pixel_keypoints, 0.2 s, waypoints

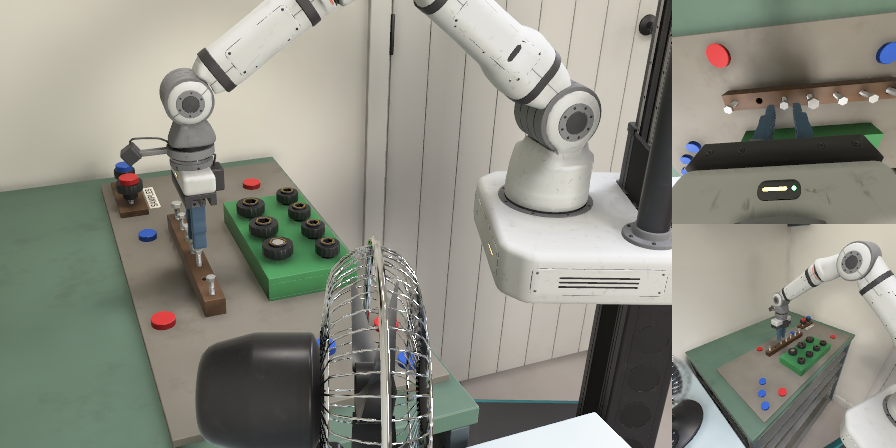R -216 18 1224, -1 90 44, -36 -42 84, 25. Camera 658, 1 -89 -45

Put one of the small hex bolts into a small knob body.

R356415503
